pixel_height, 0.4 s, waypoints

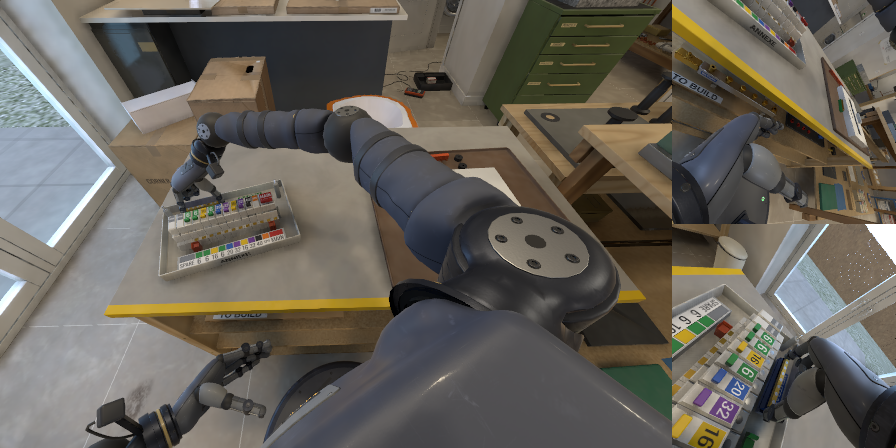R -364 502 449, -4 100 3, -93 -2 -36, 58, tips 15 -2 125, 15 96 127, 7 45 63, -10 43 57, -22 42 51. L -133 521 56, 98 18 9, 16 -42 -89, 96, tips 15 12 123, 21 -106 124, 4 -106 125, -13 -107 122, -28 -104 102. Base. Head -43 53. Camera 545, 0 80 61, 100 0 0

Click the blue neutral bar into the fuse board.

R198200057497501495502t500497500i500501500m500499505r500499503l500500502 L261374023 B500500500 E500500
